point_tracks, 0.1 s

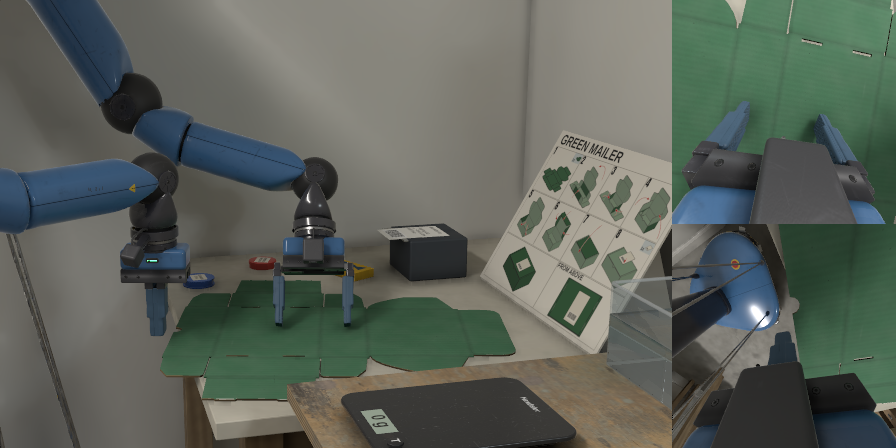R -265 152 1537, 0 97 23, 100 0 -1, 0. L -35 144 1588, 0 96 -29, -100 0 0, 94. Base. Camera 1379, 0 -97 -23
0: (154.1, 246.8, 1.509)
1: (150.5, 324.7, 1.537)
2: (163.9, 324.8, 1.537)
10: (313.0, 241.5, 1.623)
11: (275.3, 316.4, 1.588)
12: (349.2, 316.7, 1.588)
base: (0.000, 0.000, 0.000)

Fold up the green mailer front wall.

0: (159.9, 255.4, 1.509)
1: (155.7, 333.2, 1.537)
2: (169.5, 333.3, 1.536)
10: (312.3, 249.1, 1.624)
11: (274.1, 324.1, 1.589)
12: (348.2, 324.6, 1.589)
